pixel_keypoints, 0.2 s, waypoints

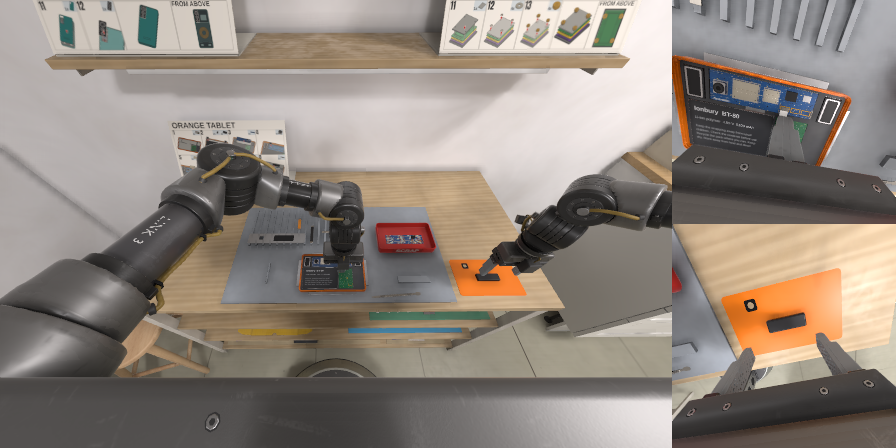R 471 134 643, 0 62 79, 100 -1 0, 86. L 20 140 710, -1 61 79, 100 0 1, 0. Base. Head 0 52. Camera 669, 0 -62 -79

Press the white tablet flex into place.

R690534502644567502680567502 L507535503508564503502564503 B500500500
